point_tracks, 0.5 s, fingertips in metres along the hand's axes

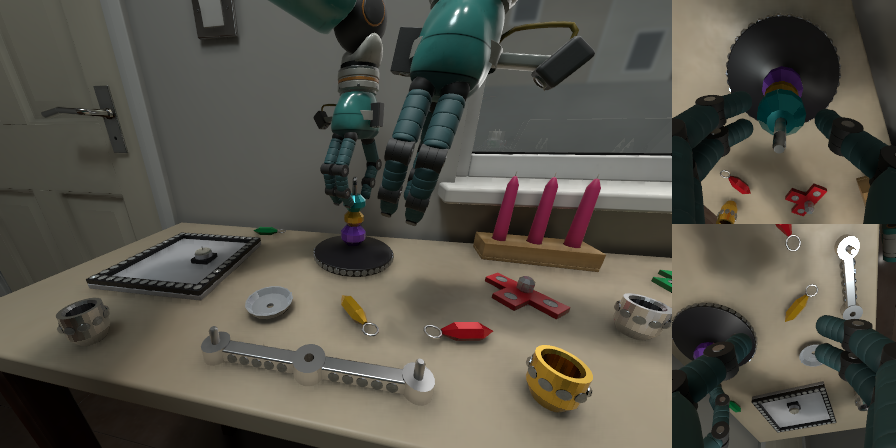R 73 -28 232, -17 90 41, -42 31 -85, 47, tips 0 -33 145, 12 31 146, -12 31 146. L 32 -51 391, 0 95 33, 65 -25 72, 46, tips 0 32 145, 12 -31 147, -12 -31 147. Base. Head 10 20. Camera 203, 0 -94 -34
0: (453.4, 50.6, 0.184)
1: (412.6, 189.0, 0.261)
2: (402.0, 202.8, 0.204)
3 thumb: (0.000, -0.033, 0.145)
4 index: (0.012, 0.031, 0.146)
5 middle: (-0.012, 0.031, 0.146)
10: (356.3, 113.6, 0.352)
11: (365.1, 189.5, 0.414)
12: (341.6, 195.5, 0.367)
13 thumb: (0.000, 0.032, 0.145)
14 index: (0.012, -0.031, 0.147)
15 middle: (-0.012, -0.031, 0.147)
base: (0.000, 0.000, 0.000)
head: (0.174, 0.348)

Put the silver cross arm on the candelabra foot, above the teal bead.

0: (345.9, 117.4, 0.162)
1: (345.1, 250.8, 0.235)
2: (325.7, 289.6, 0.174)
3 thumb: (0.000, -0.033, 0.146)
4 index: (0.012, 0.031, 0.147)
10: (314.6, 66.1, 0.324)
11: (331.6, 155.0, 0.388)
12: (299.5, 156.8, 0.338)
13 thumb: (0.000, 0.034, 0.145)
14 index: (0.012, -0.033, 0.147)
15 middle: (-0.012, -0.033, 0.147)
